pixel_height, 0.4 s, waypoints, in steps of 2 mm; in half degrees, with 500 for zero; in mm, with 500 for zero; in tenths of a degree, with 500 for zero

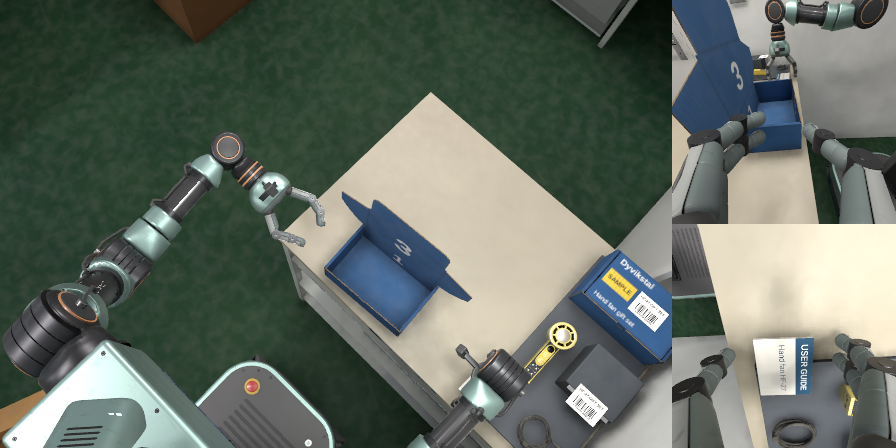R 297 1386 61, 0 100 0, 70 0 71, 110, tips 0 -64 146, 12 63 147, -12 63 147. L -56 1277 364, 72 31 -63, -69 14 -71, 40, tips 0 29 145, 12 -28 147, -12 -28 146. Base. Camera 2234, 0 96 28, 100 0 0

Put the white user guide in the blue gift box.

R474381418500500500470t500512500i500481500m500481500 L308229479500500500501t500500500i500500500m500500500 B500500500
